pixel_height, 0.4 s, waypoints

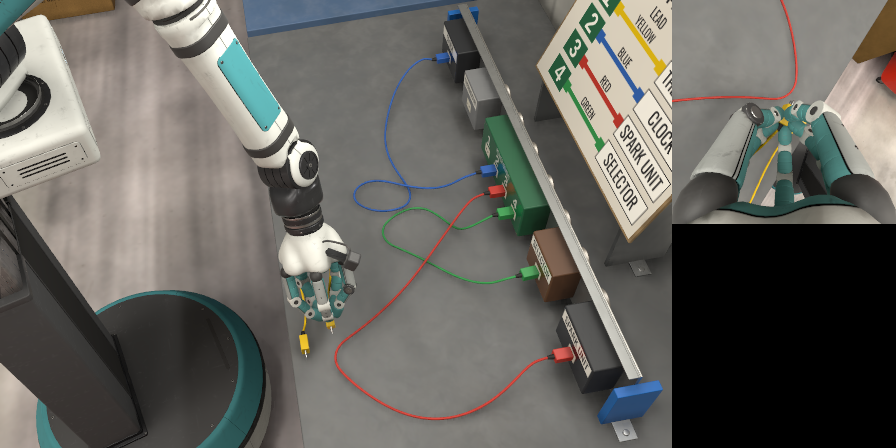R -80 943 540, 15 88 -44, -97 22 11, 11, tips 0 -13 147, 13 -4 145, 7 11 146, -8 13 146, -14 -5 146. Base. Camera 1016, -6 80 60, 100 7 0

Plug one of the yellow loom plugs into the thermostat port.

R342270096526485484489t500510495i492503496m494490494r505491494l509504495 B500500500
